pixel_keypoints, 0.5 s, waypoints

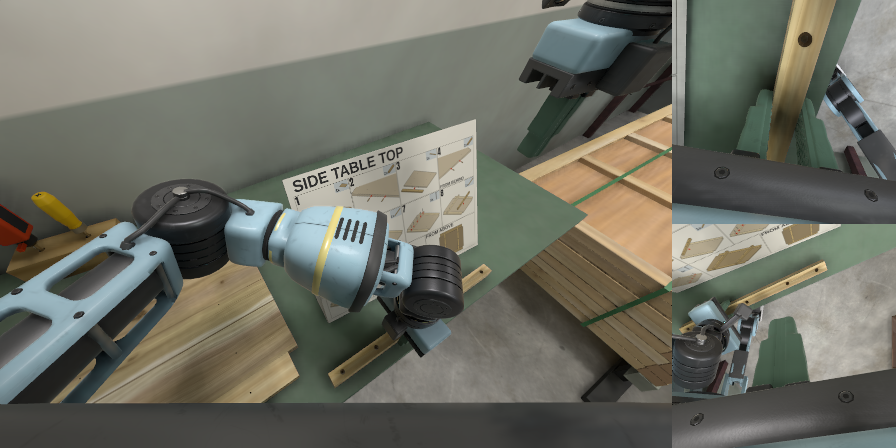R 246 -99 306, 0 63 77, 94 -27 22, 0. L 119 207 468, -1 65 76, 52 66 -55, 20. Base. Head 0 50. Camera 515, 0 -64 -77

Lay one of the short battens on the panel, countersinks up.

R780199499688383498702377501 L564590339552646383545629364 B500500500 E501500
